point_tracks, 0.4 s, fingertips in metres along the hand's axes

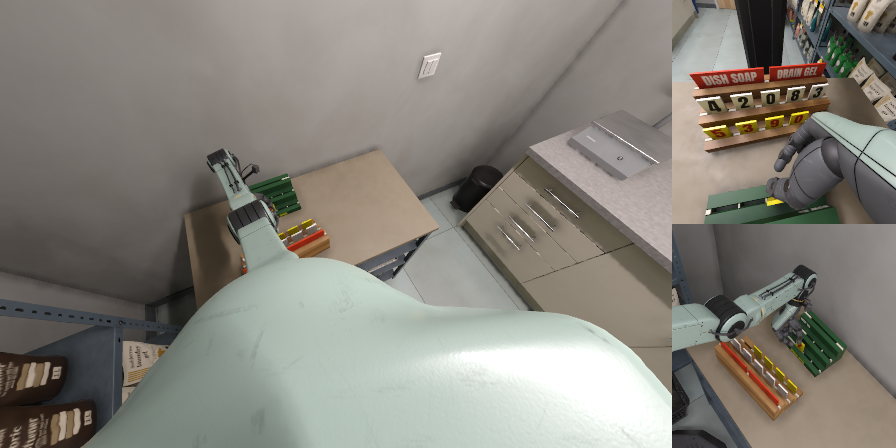R -283 -54 934, 39 13 91, -7 99 -11, 2, tips 24 31 149, 27 60 147, 7 43 87, -12 40 81. Camera 889, 0 -49 -87
0: (245.4, 203.9, 0.825)
1: (267.5, 207.4, 0.935)
2: (266.9, 212.6, 0.933)
3 thumb: (0.024, 0.031, 0.149)
4 index: (0.027, 0.060, 0.147)
5 middle: (0.007, 0.043, 0.087)
6 ring: (-0.012, 0.040, 0.081)

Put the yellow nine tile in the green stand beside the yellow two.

0: (245.6, 202.4, 0.824)
1: (269.6, 209.9, 0.927)
2: (267.5, 214.8, 0.925)
